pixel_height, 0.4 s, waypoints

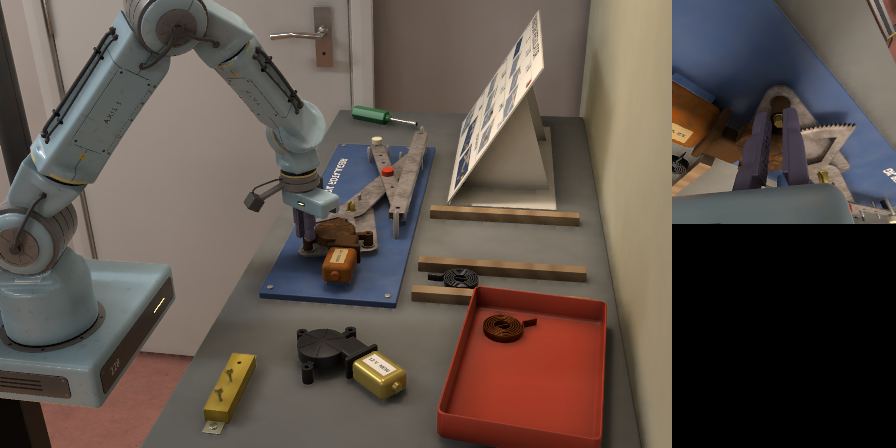R -86 675 1298, 1 100 0, -72 0 70, 12. Base. Camera 727, -2 46 89, 100 4 0

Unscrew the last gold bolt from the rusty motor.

R303228052500599500500 B500500500
